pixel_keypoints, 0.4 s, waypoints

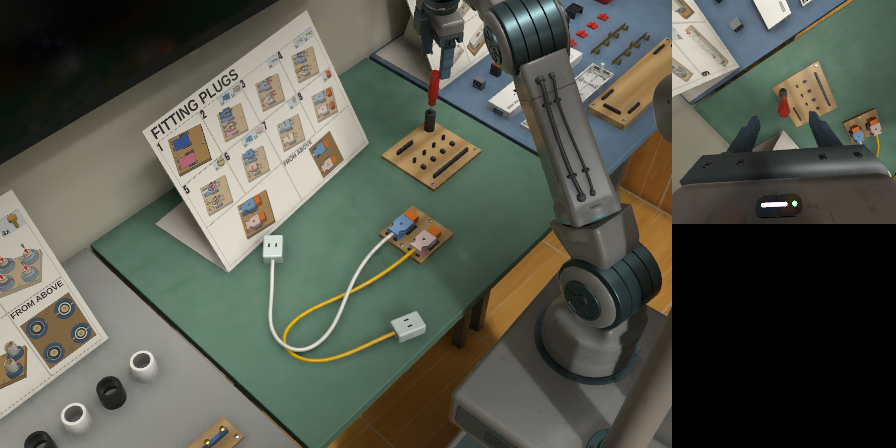R 190 -313 1557, 2 65 76, 35 70 -62, 70. Base. Camera 1932, -2 -65 -76

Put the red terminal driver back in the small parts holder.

R615157458600220460619259461 B500500500
